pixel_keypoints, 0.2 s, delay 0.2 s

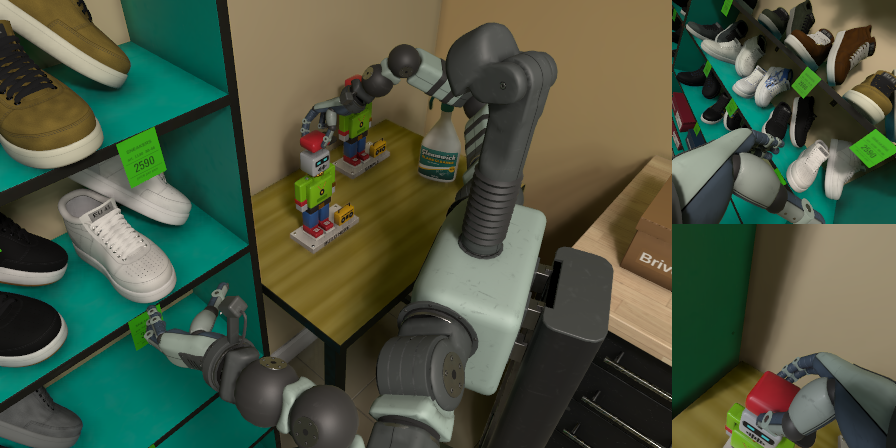R -49 -200 1265, -35 89 30, -73 -46 51, 44, tips 13 12 105, 20 68 105, 6 68 105, -9 36 47. L -195 103 711, -16 -56 81, 94 -34 -5, 81, tips 13 10 103, 18 -89 104, 3 -89 105, -11 -90 102. Base. Camera 986, 1 -75 -66

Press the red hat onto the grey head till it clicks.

R496305505486383508471371502t504541484i498477495m498478493r500500500 L346721500 B500500500
